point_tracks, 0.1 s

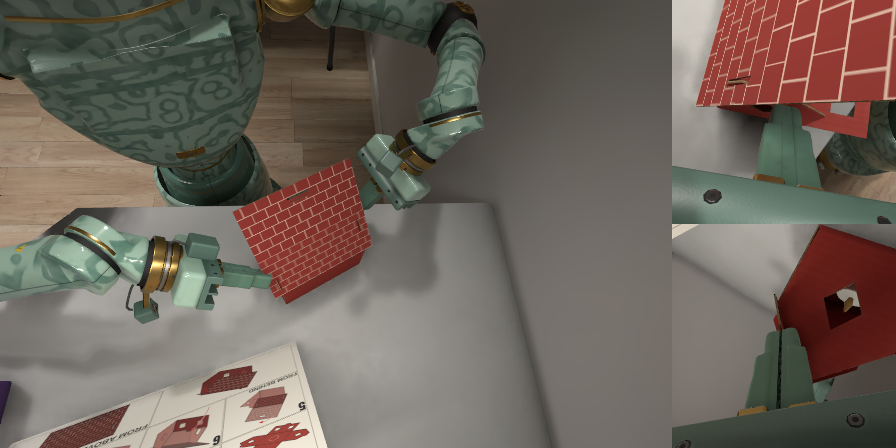R -109 80 519, 81 21 55, -45 -40 80, 0. L 31 -24 597, -59 58 56, -51 -80 30, 0. Base. Camera 632, 8 -39 -92
0: (173.0, 266.0, 0.453)
1: (262.2, 281.7, 0.511)
2: (258.3, 274.5, 0.527)
10: (403.3, 159.9, 0.529)
11: (350.4, 204.1, 0.600)
12: (356.7, 213.6, 0.594)
base: (0.000, 0.000, 0.000)

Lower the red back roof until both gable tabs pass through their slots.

0: (174.3, 264.1, 0.461)
1: (262.3, 280.0, 0.517)
2: (258.5, 273.4, 0.534)
10: (403.2, 160.2, 0.530)
11: (350.3, 204.4, 0.600)
12: (356.7, 213.8, 0.594)
